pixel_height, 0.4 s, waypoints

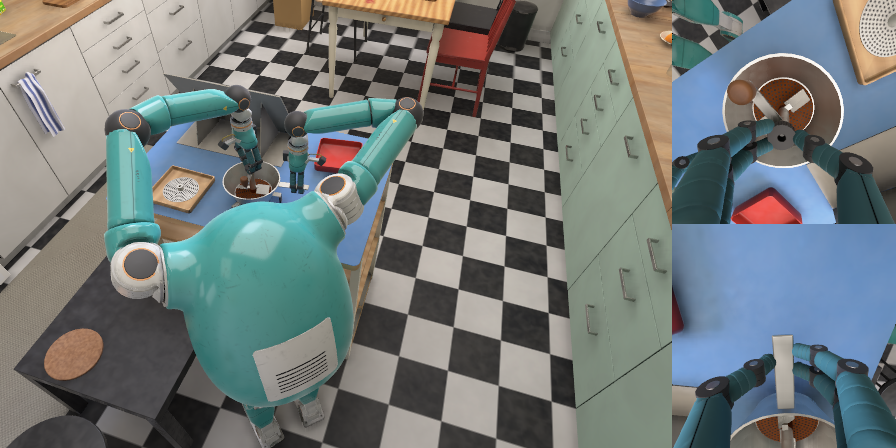R -86 944 970, -1 100 0, -12 0 -99, 16, tips 0 -17 144, 12 16 146, -12 16 146. L -242 884 992, 1 100 0, -66 1 75, 19, tips 0 18 145, 12 -18 146, -12 -18 146. Base. Camera 1031, 2 76 65, 100 -3 0

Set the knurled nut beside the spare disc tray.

R299184086500500500485t500529485i500477489m500477489 L247164149499390500486t500470483i500526488m500525489 B500500500
